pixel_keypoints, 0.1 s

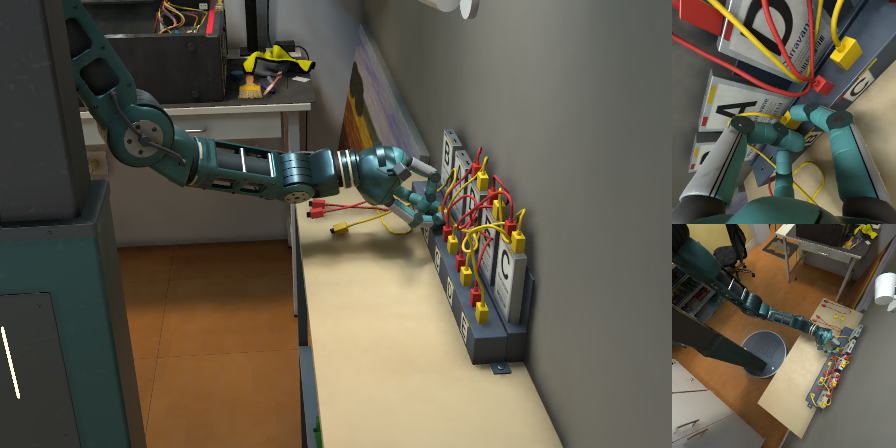R 168 -27 1328, 85 42 31, -52 77 37, 16, tips 0 15 119, 15 9 151, -15 9 151. Base. Camera 688, 0 -88 -48

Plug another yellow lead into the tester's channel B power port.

R539434505604477507596492503t500500500i479488487m521488488 B500500500
